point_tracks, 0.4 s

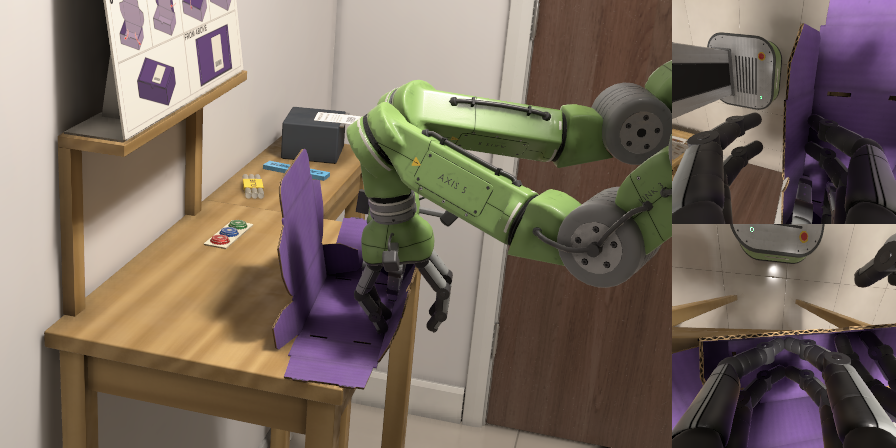R 64 91 1585, -15 96 24, -16 22 -96, 0, tips 18 -6 146, 18 7 147, -18 7 146, -18 -5 146. L 97 123 1495, 15 90 40, -97 7 21, 51, tips 18 34 146, 18 -33 147, -18 -33 147, -18 33 147. Base. Camera 1498, 6 -93 -36
0: (394.1, 205.6, 1.556)
1: (381.0, 285.2, 1.595)
2: (379.2, 289.1, 1.576)
3: (0.018, -0.006, 0.146)
4: (0.018, 0.007, 0.147)
5: (-0.018, 0.007, 0.146)
6: (-0.018, -0.005, 0.146)
10: (396.0, 234.3, 1.446)
11: (381.5, 316.3, 1.502)
12: (433.8, 313.7, 1.487)
13: (0.018, 0.034, 0.146)
14: (0.018, -0.033, 0.147)
15: (-0.018, -0.033, 0.147)
16: (-0.018, 0.033, 0.147)
base: (0.000, 0.000, 0.000)

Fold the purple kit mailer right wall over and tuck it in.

0: (404.2, 206.9, 1.557)
1: (388.2, 285.7, 1.597)
2: (385.8, 289.5, 1.577)
3: (0.018, -0.003, 0.145)
4: (0.018, 0.002, 0.145)
5: (-0.018, 0.003, 0.145)
6: (-0.018, -0.001, 0.144)
10: (406.9, 233.1, 1.443)
11: (388.4, 313.6, 1.501)
12: (440.6, 314.7, 1.483)
15: (-0.018, -0.033, 0.146)
16: (-0.018, 0.034, 0.147)
